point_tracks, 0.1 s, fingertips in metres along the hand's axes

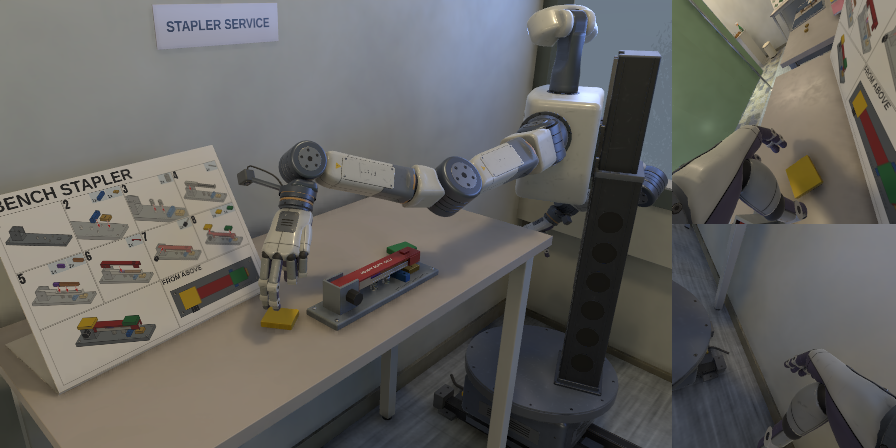R 710 106 2056, 0 93 38, -98 -7 16, 96, tips 15 -12 123, 21 106 124, 4 106 125, -13 107 122, -28 104 102. L -97 112 979, 0 92 39, 22 -38 90, 81, tips 15 1 124, 24 -95 125, 6 -95 125, -10 -40 66, -21 -39 59. Base. Camera 1339, 0 -93 -38
0: (533.8, 221.6, 2.010)
1: (545.9, 253.3, 2.046)
2: (512.9, 250.9, 2.065)
3 thumb: (0.015, -0.012, 0.123)
4 index: (0.021, 0.106, 0.124)
5 middle: (0.004, 0.106, 0.125)
6 ring: (-0.013, 0.107, 0.122)
7 little: (-0.028, 0.104, 0.102)
10: (276.6, 223.5, 0.933)
11: (287.7, 273.9, 1.024)
12: (269.9, 301.7, 0.933)
13 thumb: (0.015, 0.001, 0.124)
14 index: (0.024, -0.095, 0.125)
15 middle: (0.006, -0.095, 0.125)
16 ring: (-0.010, -0.040, 0.066)
17 little: (-0.021, -0.039, 0.059)
base: (0.000, 0.000, 0.000)

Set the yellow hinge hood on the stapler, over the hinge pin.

0: (533.9, 221.6, 2.010)
1: (546.0, 253.3, 2.046)
2: (513.0, 250.9, 2.064)
10: (276.1, 228.2, 0.935)
11: (286.7, 278.6, 1.026)
12: (269.9, 306.4, 0.934)
15 middle: (0.006, -0.096, 0.125)
